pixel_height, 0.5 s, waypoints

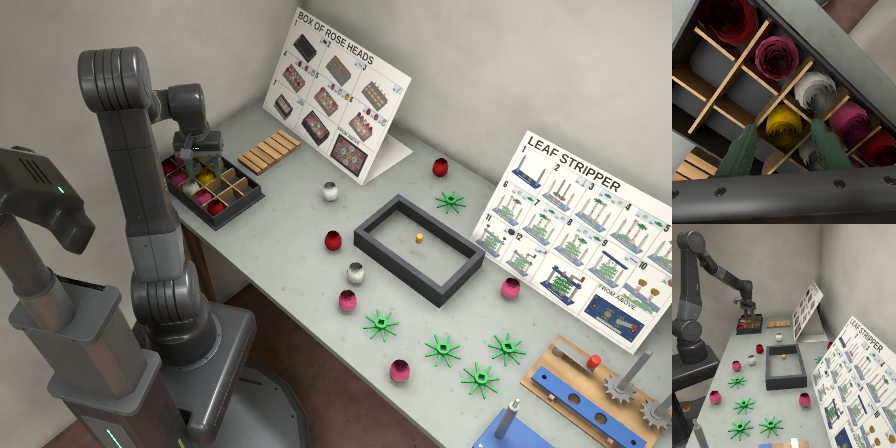R -333 1099 1086, 0 100 0, -100 0 -1, 54. Base. Camera 1151, 0 77 64, 100 0 0

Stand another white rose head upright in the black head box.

R207160094 B500500500
